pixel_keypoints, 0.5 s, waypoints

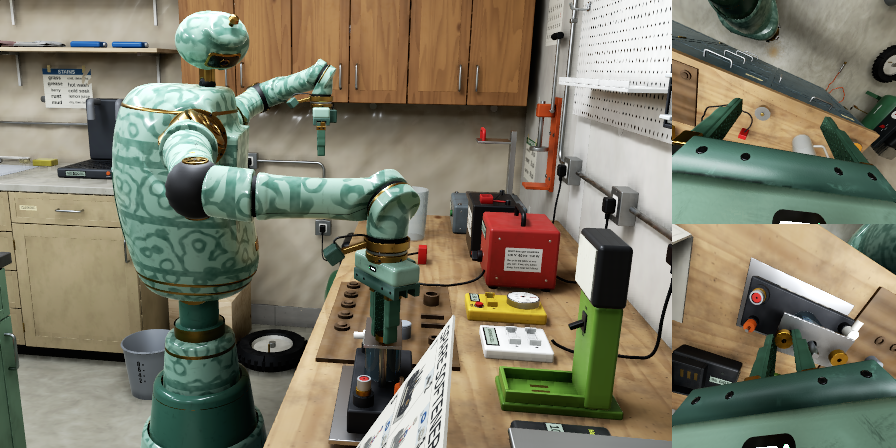R 75 167 978, -1 97 25, -50 -22 84, 23. L -44 -219 1831, -1 97 24, -4 -24 97, 110. Base. Camera 542, 1 -97 -24

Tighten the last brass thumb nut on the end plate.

R549548500542664504551652496 L484325500 B500500500
